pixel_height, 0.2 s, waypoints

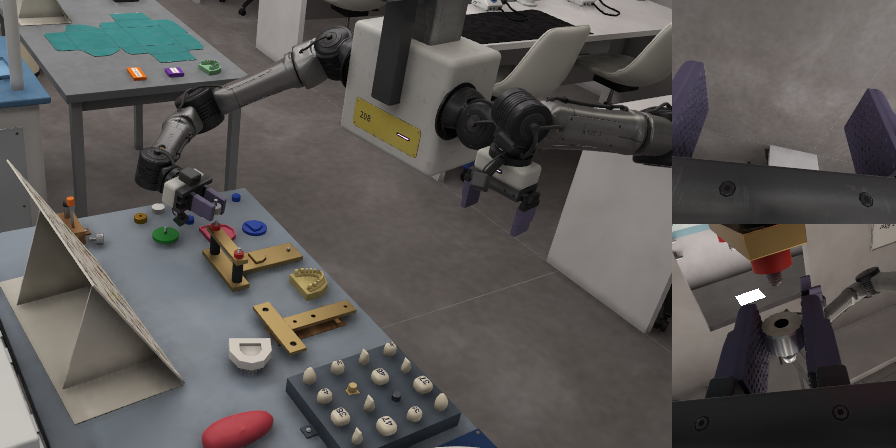R -151 821 1360, 84 15 -53, 54 -1 84, 25. L 345 602 1083, 0 100 0, -68 0 74, 94. Base. Camera 948, 7 52 85, 99 -13 0

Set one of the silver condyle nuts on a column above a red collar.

R214210121496491494475 L494211346 B500500500
